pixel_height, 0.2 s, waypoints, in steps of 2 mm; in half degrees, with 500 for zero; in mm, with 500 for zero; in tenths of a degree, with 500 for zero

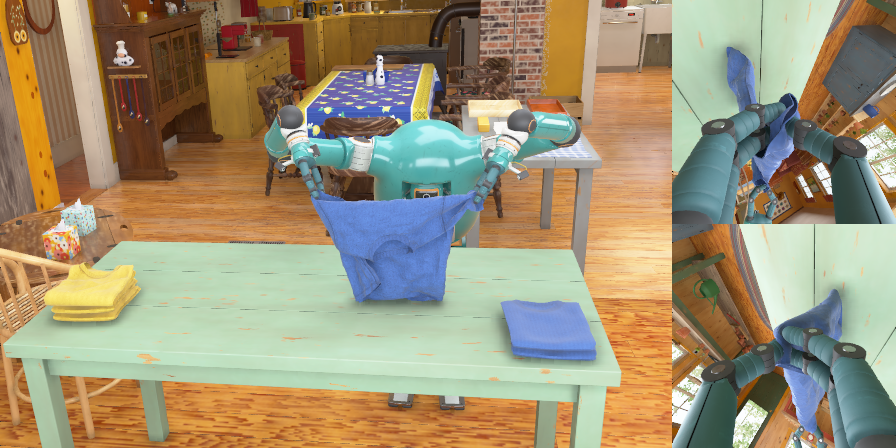R -78 583 1767, 28 76 -58, 24 53 81, 0, tips 0 -5 142, 12 7 145, -12 6 145. L 335 594 1704, -54 74 -40, -1 -48 -88, 0, tips 0 5 142, 12 -6 144, -12 -6 145. Base. Camera 1661, -2 35 94, 100 4 0

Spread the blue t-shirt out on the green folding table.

R317200527504500502500t500515492i500486494m500488494 L476205522503500497500t500485492i500513494m500513494
